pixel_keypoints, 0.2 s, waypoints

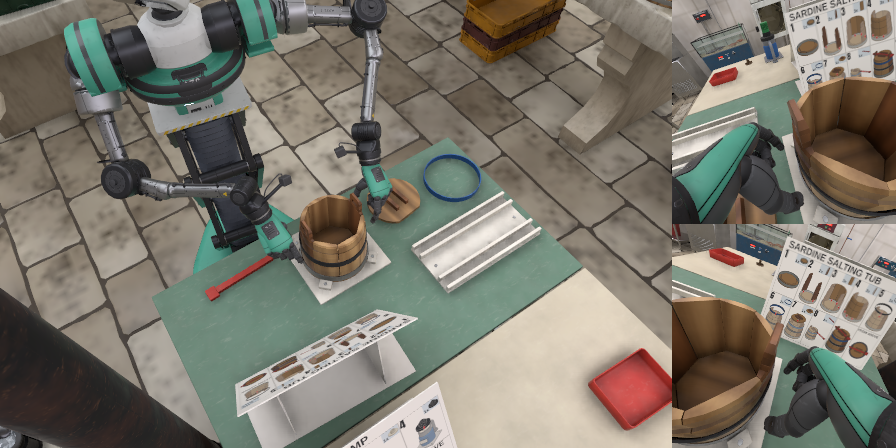R -113 65 1354, 29 37 88, 43 77 -47, 45, tips 15 5 125, 15 88 126, 6 44 74, -10 41 64, -22 40 58. L 80 -41 1415, -28 67 69, -61 -68 41, 45, tips 15 -6 124, 15 -88 126, 6 -43 74, -10 -41 64, -21 -39 59. Base. Camera 1287, -3 -54 -84

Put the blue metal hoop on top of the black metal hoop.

R433498465447508470457541466t500500500i500500500m500500500r500499501l500500501 L546411474523447477539473474t500500501i500499500m500500500r500500502l500500501 B500500500
